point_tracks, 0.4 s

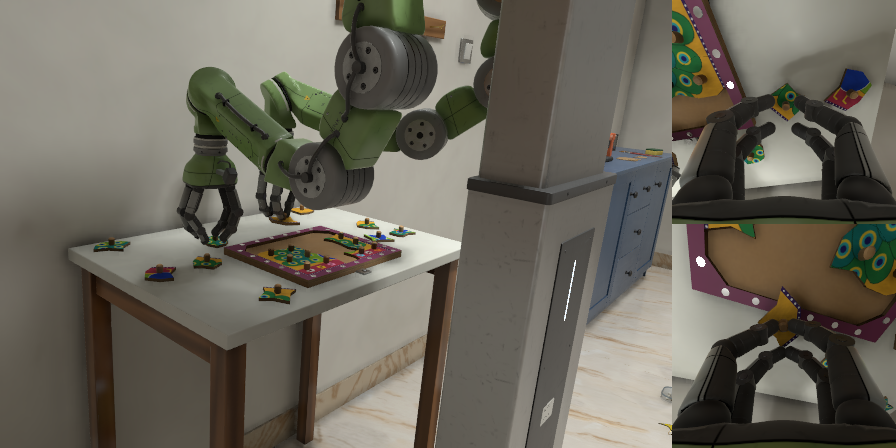R -131 -28 1230, -7 96 26, -39 22 -90, 7, tips 18 -12 146, 18 12 146, -18 7 146, -18 -4 146. L -234 17 1039, -6 96 26, -81 10 -57, 20, tips 18 18 147, 18 -18 147, -18 -18 146, -18 17 146. Base. Camera 363, 7 -96 -26
0: (277.8, 156.4, 1.198)
1: (278.6, 209.3, 1.242)
2: (272.6, 211.7, 1.217)
3: (0.018, -0.012, 0.146)
4: (0.018, 0.012, 0.146)
5: (-0.018, 0.007, 0.146)
6: (-0.018, -0.004, 0.146)
10: (209.6, 168.3, 1.008)
11: (199.1, 233.2, 1.028)
12: (219.5, 230.8, 1.051)
13: (0.018, 0.018, 0.147)
14: (0.018, -0.018, 0.147)
15: (-0.018, -0.018, 0.146)
16: (-0.018, 0.017, 0.146)
base: (0.000, 0.000, 0.000)

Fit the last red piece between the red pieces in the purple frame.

0: (262.5, 163.1, 1.125)
1: (265.1, 220.3, 1.160)
2: (255.7, 220.7, 1.152)
3: (0.018, -0.006, 0.144)
4: (0.018, 0.002, 0.143)
5: (-0.018, -0.002, 0.142)
6: (-0.018, 0.005, 0.141)
10: (168.3, 172.7, 0.967)
11: (157.6, 239.9, 0.988)
12: (179.9, 237.7, 1.009)
14: (0.018, -0.019, 0.146)
15: (-0.018, -0.017, 0.146)
